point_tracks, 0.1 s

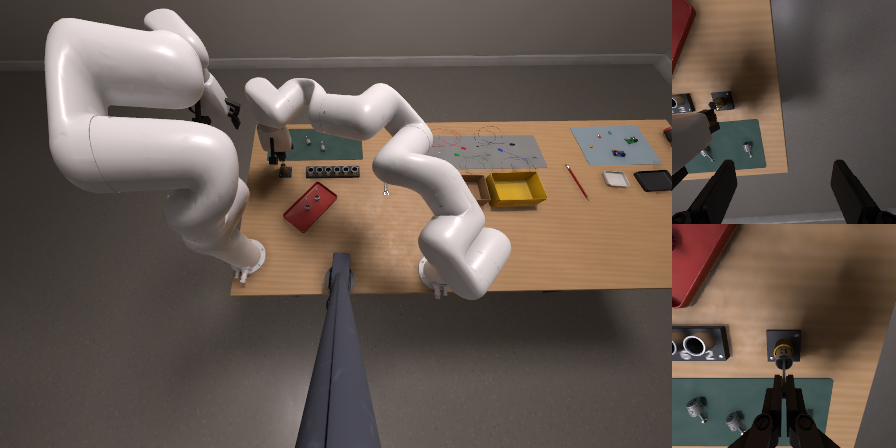R -209 -264 853, 0 37 93, -100 2 -1, 4. L -370 -330 728, 0 37 93, -100 -7 3, 89. Camera 783, 0 -37 -93
0: (271.9, 129.7, 0.742)
1: (283.3, 153.6, 0.853)
2: (277.0, 153.7, 0.853)
10: (200.6, 86.9, 0.617)
11: (204.7, 120.5, 0.730)
12: (237.7, 122.5, 0.727)

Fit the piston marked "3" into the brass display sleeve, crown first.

0: (272.2, 130.4, 0.745)
1: (283.0, 154.1, 0.856)
2: (277.8, 154.2, 0.856)
